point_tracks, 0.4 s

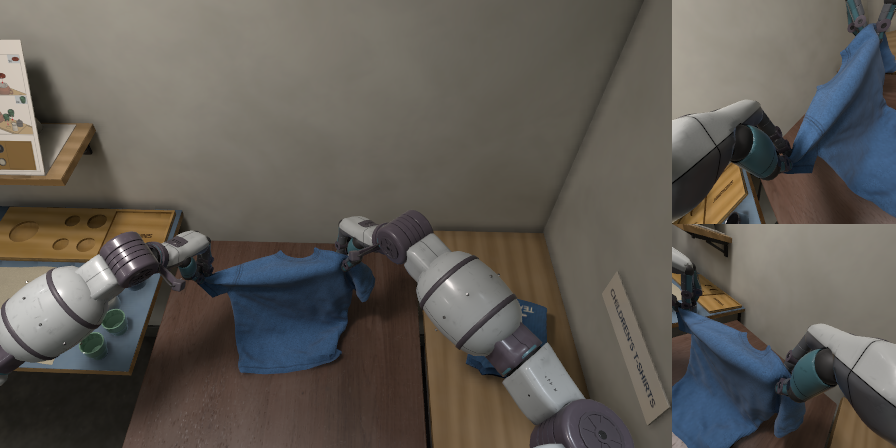R 21 86 1198, -23 66 72, -35 -74 57, 0, tips 22 48 154, 31 65 156, 5 58 153. L -314 116 1211, 6 58 81, -40 76 -52, 0, tips 20 -47 153, 31 -63 155, 6 -62 154. Base. Camera 1218, -2 -66 -75
0: (357.8, 226.5, 1.112)
1: (345.8, 263.4, 1.192)
2: (342.7, 256.7, 1.203)
3: (0.022, 0.048, 0.154)
4: (0.031, 0.065, 0.156)
5: (0.005, 0.058, 0.153)
10: (186.8, 244.0, 1.114)
11: (199.4, 275.5, 1.206)
12: (203.9, 268.7, 1.216)
13: (0.020, -0.047, 0.153)
14: (0.031, -0.063, 0.155)
15: (0.006, -0.062, 0.154)
base: (0.000, 0.000, 0.000)

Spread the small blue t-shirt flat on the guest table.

0: (359.1, 231.1, 1.049)
1: (345.1, 268.5, 1.131)
2: (341.4, 261.3, 1.141)
3: (0.025, 0.084, 0.138)
4: (0.028, 0.039, 0.144)
5: (0.007, 0.050, 0.148)
10: (175.7, 247.0, 1.057)
11: (191.4, 278.0, 1.152)
12: (196.3, 270.6, 1.161)
13: (0.025, -0.082, 0.139)
14: (0.028, -0.039, 0.144)
15: (0.007, -0.052, 0.149)
